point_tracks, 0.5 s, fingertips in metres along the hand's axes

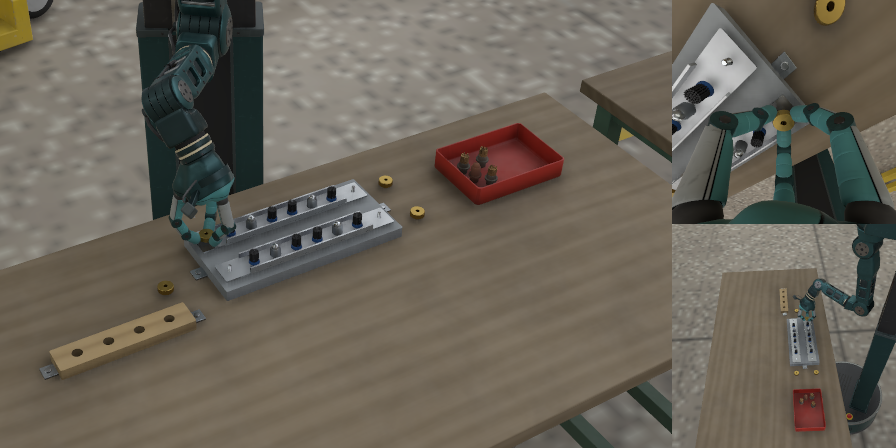R -216 16 1861, -4 77 63, -78 -42 46, 19, tips 0 -18 152, 15 9 151, -16 9 152. Base. Camera 1229, 4 -78 -63
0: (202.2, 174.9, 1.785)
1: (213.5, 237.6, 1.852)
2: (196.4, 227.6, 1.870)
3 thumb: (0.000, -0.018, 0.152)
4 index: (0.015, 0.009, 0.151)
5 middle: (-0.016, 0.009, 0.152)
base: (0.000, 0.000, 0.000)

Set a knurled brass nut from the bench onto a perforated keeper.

0: (202.6, 174.2, 1.786)
1: (210.2, 239.2, 1.848)
2: (200.4, 225.2, 1.875)
3 thumb: (0.000, -0.020, 0.152)
4 index: (0.016, 0.008, 0.151)
5 middle: (-0.017, 0.009, 0.152)
